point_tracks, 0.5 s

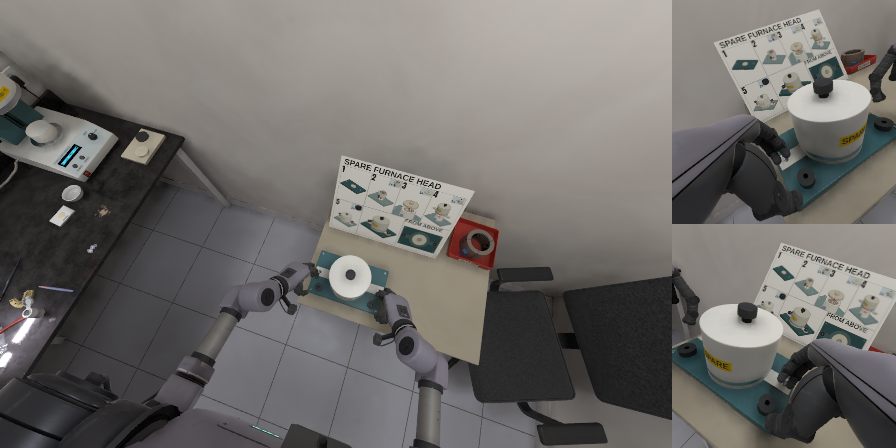R 136 266 839, -31 30 91, 18 -92 36, 42, tips 15 18 125, 23 75 126, 5 75 126, -11 40 66, -27 38 59. L -86 197 865, 28 47 83, -44 84 -32, 43, tips 15 -18 124, 23 -76 125, 5 -76 125, -11 -40 66, -27 -38 59. Base. Camera 1781, 0 -36 -93
0: (396.7, 305.3, 0.731)
1: (376.1, 315.8, 0.828)
2: (378.4, 295.8, 0.850)
3: (0.015, 0.018, 0.125)
4: (0.023, 0.075, 0.126)
5: (0.005, 0.075, 0.126)
6: (-0.011, 0.040, 0.066)
7: (-0.027, 0.038, 0.059)
10: (294.0, 270.9, 0.765)
11: (304.3, 291.3, 0.855)
12: (313.5, 273.9, 0.875)
13: (0.015, -0.018, 0.124)
14: (0.023, -0.076, 0.125)
15: (0.005, -0.076, 0.125)
16: (-0.011, -0.040, 0.066)
17: (-0.027, -0.038, 0.059)
base: (0.000, 0.000, 0.000)

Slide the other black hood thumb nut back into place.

0: (392.8, 303.7, 0.747)
1: (373.1, 314.1, 0.845)
2: (375.4, 294.6, 0.867)
6: (-0.012, 0.040, 0.065)
10: (299.2, 272.4, 0.779)
11: (308.7, 292.4, 0.869)
12: (317.7, 275.1, 0.889)
15: (0.005, -0.076, 0.126)
